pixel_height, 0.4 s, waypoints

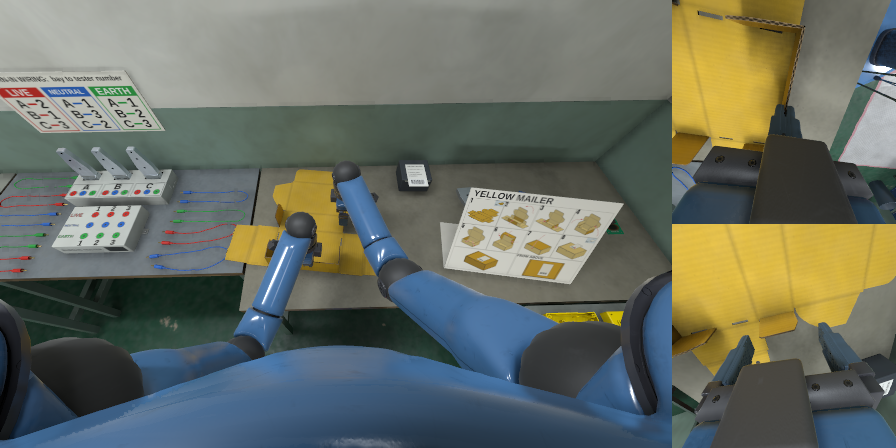R 30 761 520, 1 99 16, 10 -16 98, 94. L -88 787 335, 0 100 0, -11 0 -99, 2. Base. Camera 868, 0 86 52, 100 0 0

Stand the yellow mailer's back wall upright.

R343219046500500500500 L308262071500500499498 B500500500
